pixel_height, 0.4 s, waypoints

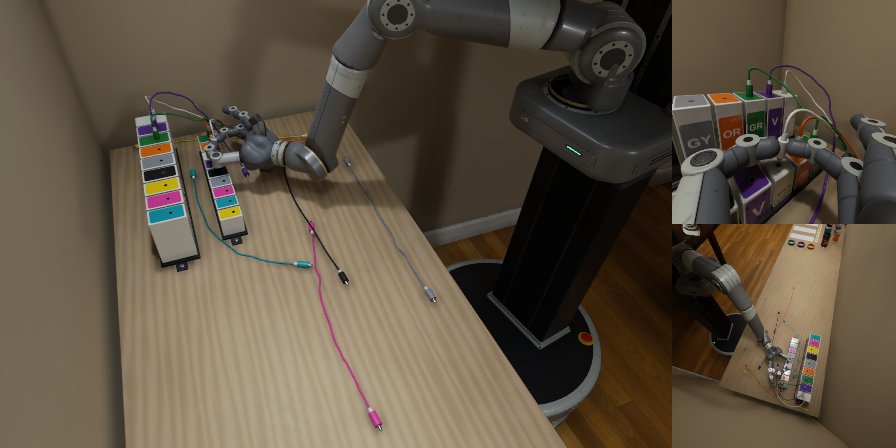R -307 720 1028, -94 5 35, 35 -3 94, 5, tips 0 -17 157, 30 95 176, 0 12 159, -30 95 176. Base. Camera 813, 0 70 71, 100 0 0

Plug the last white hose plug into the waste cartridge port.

R213143083500500500495t500520486i500500500m500469475r500500500 B500500500
